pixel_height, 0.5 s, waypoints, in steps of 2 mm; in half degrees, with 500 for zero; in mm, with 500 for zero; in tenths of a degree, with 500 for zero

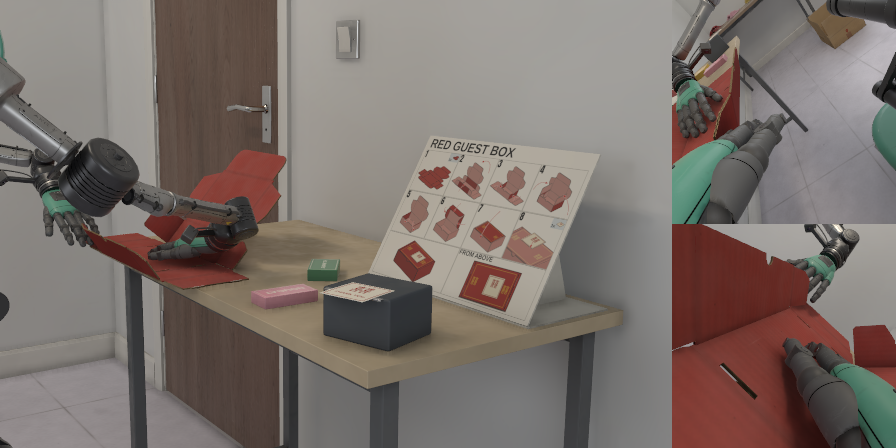R -300 439 1695, -22 95 21, -71 -31 64, 30, tips 55 104 74, 27 144 96, 3 154 101, -17 145 97, -40 123 85. L -596 411 1882, 8 99 -11, -60 14 79, 30, tips 56 -104 74, 26 -143 97, 5 -153 102, -17 -141 102, -39 -122 85. Base. Camera 1146, 0 18 98, 100 -1 0

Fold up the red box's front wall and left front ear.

R181292347494496495485i498496505m517477518r498499501l500499500 L108249369500528499501m500500500r499496495l500500501 B500500500
